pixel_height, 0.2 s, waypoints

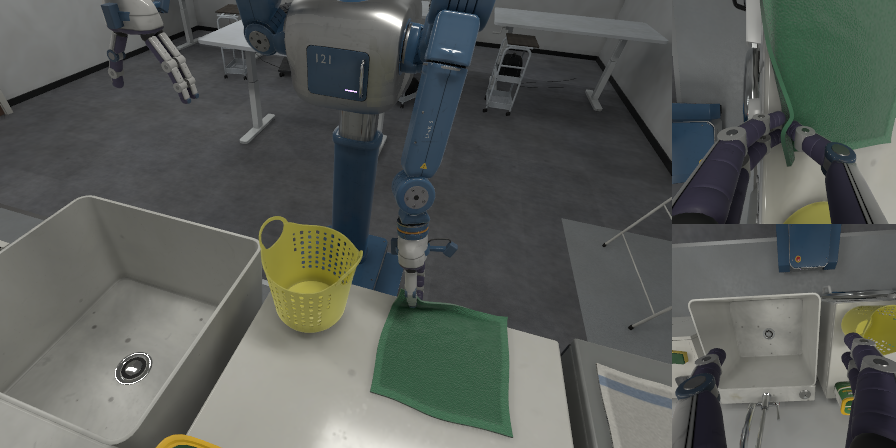R -315 257 651, 0 100 0, 95 0 -31, 126, tips 0 -75 146, 12 74 147, -12 74 147. L 183 616 482, 12 95 -29, -30 -24 -92, 0, tips 0 10 147, 12 -7 148, -12 -6 149. Camera 650, 2 66 75, 100 -4 0

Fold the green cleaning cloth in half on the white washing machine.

R151084393500500500500 L414301046511492516501t500484493i500511494m500513494
